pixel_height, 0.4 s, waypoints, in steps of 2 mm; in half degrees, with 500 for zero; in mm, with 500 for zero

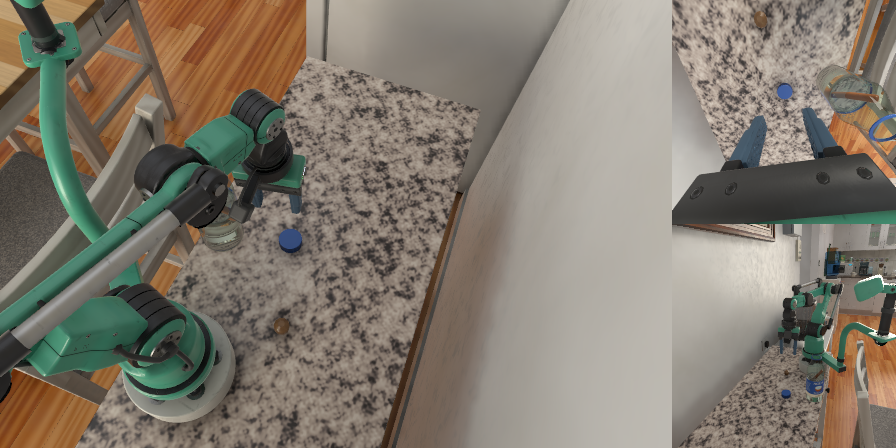R -47 528 330, 4 99 11, -99 3 17, 40. Camera 1534, 5 87 49, 100 -6 0

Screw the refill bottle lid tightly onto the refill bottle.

R284209485491449494504
